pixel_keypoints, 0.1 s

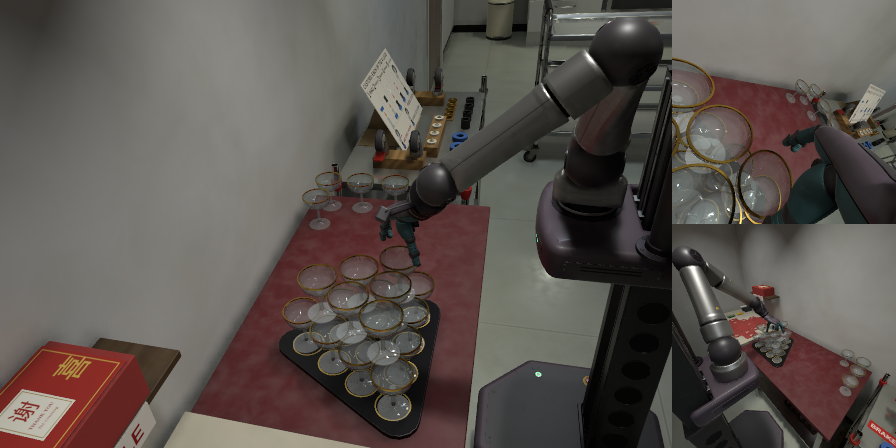R 138 50 1187, 12 81 58, -47 -47 75, 96, tips 15 -10 124, 24 104 125, 6 105 125, -10 40 66, -22 39 58. Base. Camera 960, -9 -83 -56

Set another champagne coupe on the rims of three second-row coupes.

R559439516578529515549491514t500500500i500500500m500500500r500500501l500500501
